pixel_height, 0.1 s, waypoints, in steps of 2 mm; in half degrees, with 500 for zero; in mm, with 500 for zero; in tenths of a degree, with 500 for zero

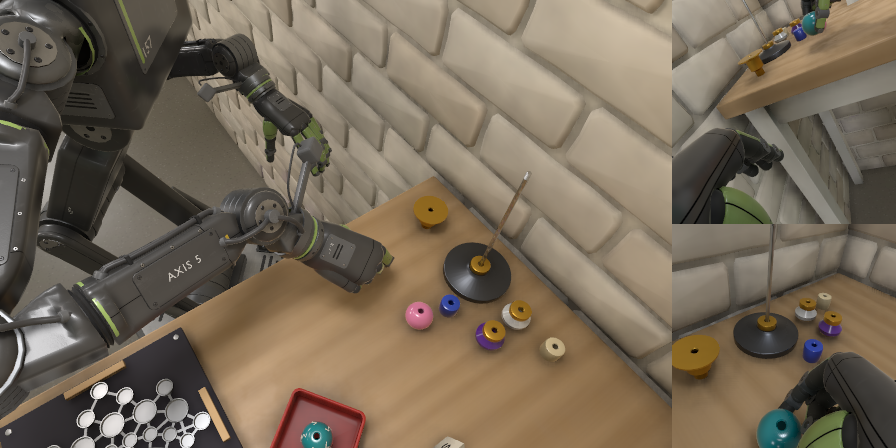R 51 610 364, 24 87 43, 88 0 -47, 20, tips 15 22 125, 15 70 125, 6 43 69, -9 40 62, -21 40 55. L -80 690 618, 13 95 -30, -82 27 50, 96, tips 15 12 123, 21 -106 124, 4 -106 125, -13 -107 122, -28 -104 102. Base. Camera 1553, 1 83 56, 100 -1 0

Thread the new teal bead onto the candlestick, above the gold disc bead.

R383228508500500501486t501512498i501489498m500500497r500500496l500500498 L292162431501500500500 B500500500
